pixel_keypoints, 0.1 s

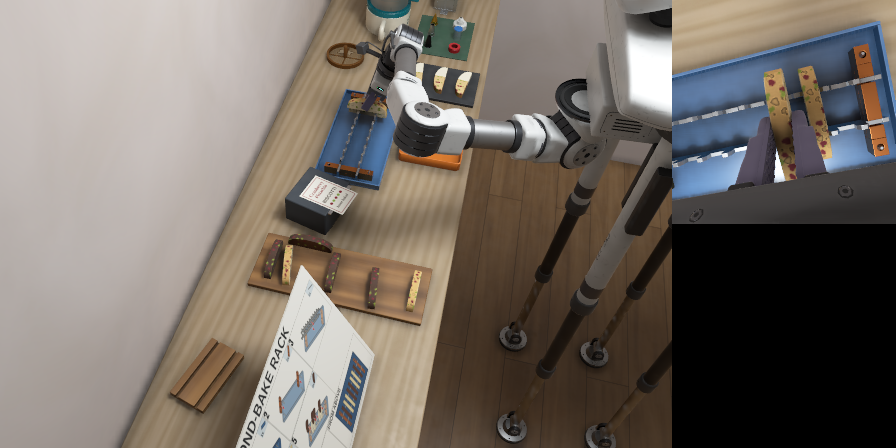R 83 -317 1758, -38 51 77, 26 -74 62, 16. Base. Camera 2107, 2 -63 -77

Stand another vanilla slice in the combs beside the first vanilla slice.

R550275503529327504531317501 B500500500
